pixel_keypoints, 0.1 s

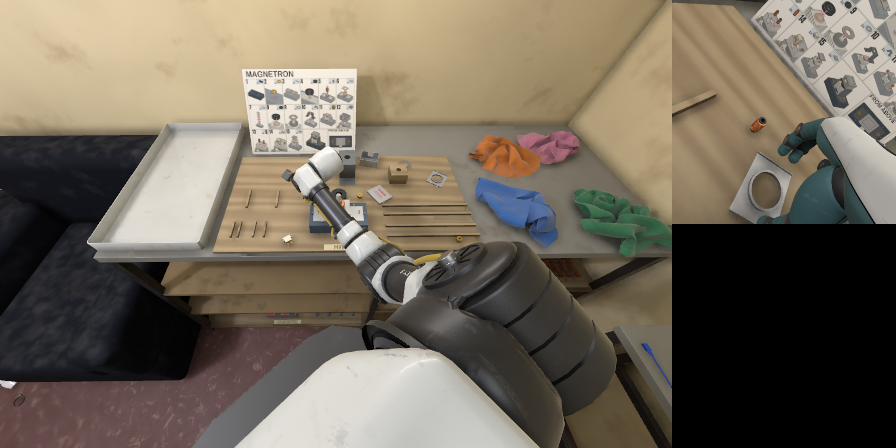R -70 -115 869, 0 59 81, -30 -77 56, 64, tips 15 7 124, 23 87 125, 6 87 125, -10 40 66, -22 40 59. Base. Head -41 53. Camera 677, 0 -60 -80

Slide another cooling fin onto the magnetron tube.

R477413515482466514477441513t500500500m500500500r500500500l500500500 B500500500 E500500
